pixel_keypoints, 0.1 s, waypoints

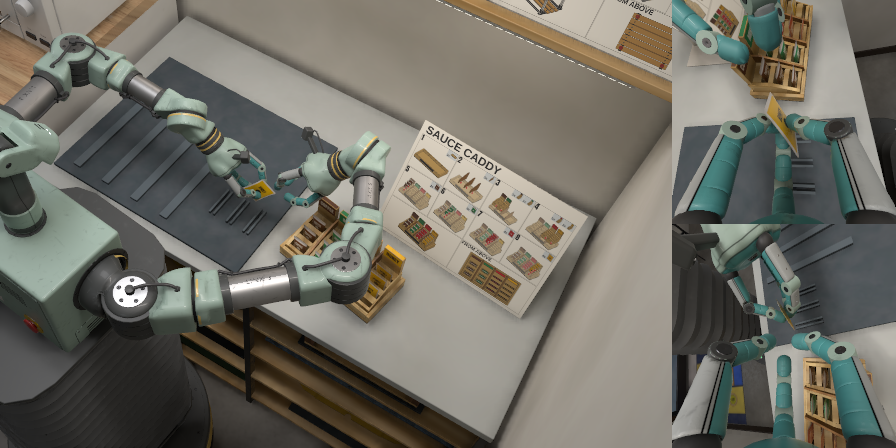R -109 -80 1660, -74 25 63, 67 19 72, 21, tips 0 -19 146, 16 9 147, -16 10 147. L -179 -75 1718, 58 64 51, -18 71 -68, 0, tips 0 11 144, 5 -4 142, -5 -4 142. Base. Camera 1575, 9 -54 -84

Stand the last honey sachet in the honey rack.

R489421500442440500455447500i500500500m501499500 L389399498422459495426446498t500482489i483511487m517511487 B500499500
